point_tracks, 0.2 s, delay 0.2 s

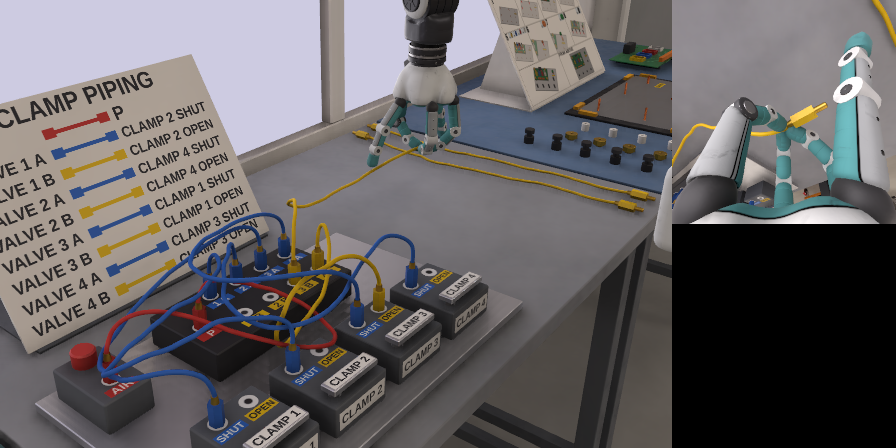R 143 -122 1277, 0 90 44, 70 31 -64, 2, tips 0 -9 133, 97 -31 142, 6 8 133, -6 7 134, -89 -29 145. Base. Camera 558, -1 -89 -45
0: (424.8, 79.4, 1.224)
1: (415.6, 148.3, 1.284)
2: (426.1, 151.7, 1.270)
3: (0.000, -0.009, 0.133)
4: (0.097, -0.031, 0.142)
5: (0.006, 0.008, 0.133)
6: (-0.006, 0.007, 0.134)
7: (-0.089, -0.029, 0.145)
base: (0.000, 0.000, 0.000)

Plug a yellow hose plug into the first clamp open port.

0: (423.5, 40.9, 1.137)
1: (411.8, 118.2, 1.190)
2: (422.3, 120.8, 1.178)
3: (0.000, 0.002, 0.125)
4: (0.100, -0.033, 0.139)
5: (0.000, -0.001, 0.126)
6: (0.001, -0.001, 0.126)
